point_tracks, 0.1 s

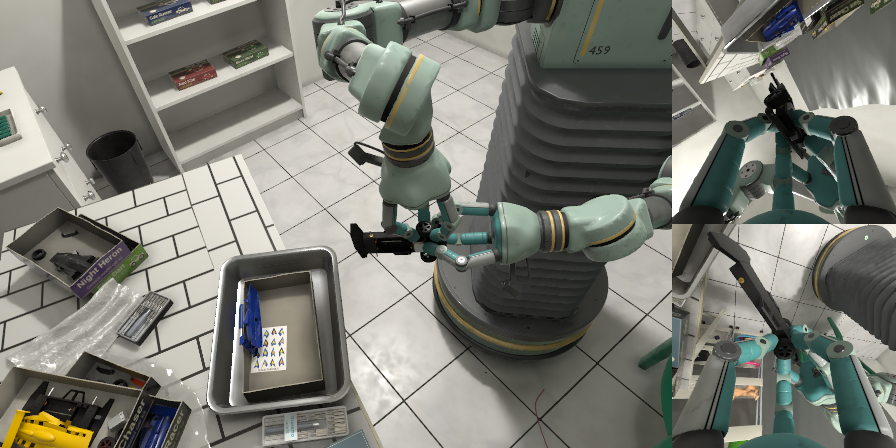R 128 6 625, 26 62 74, 89 -44 5, 19, tips 0 -16 146, 16 9 146, -16 9 146. L 145 21 654, -97 7 25, -11 76 -64, 5, tips 0 17 145, 4 -5 142, -6 -5 142. Camera 1468, -8 -67 -74
0: (411.9, 168.0, 0.536)
1: (411.0, 233.0, 0.624)
2: (434.6, 221.1, 0.626)
3: (0.000, -0.016, 0.146)
4: (0.016, 0.009, 0.146)
5: (-0.016, 0.009, 0.146)
10: (514.8, 232.0, 0.624)
11: (430.7, 243.3, 0.646)
12: (430.2, 230.4, 0.662)
13: (0.000, 0.017, 0.145)
14: (0.004, -0.005, 0.142)
15: (-0.006, -0.005, 0.142)

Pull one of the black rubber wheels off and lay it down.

0: (410.0, 159.1, 0.526)
1: (414.0, 224.3, 0.614)
2: (428.9, 216.8, 0.615)
3: (0.000, -0.002, 0.139)
4: (-0.001, -0.001, 0.136)
5: (0.002, -0.001, 0.136)
10: (514.7, 233.0, 0.625)
11: (430.9, 248.8, 0.642)
12: (430.2, 227.2, 0.668)
13: (0.000, -0.011, 0.128)
14: (-0.018, 0.015, 0.116)
15: (0.017, 0.013, 0.117)
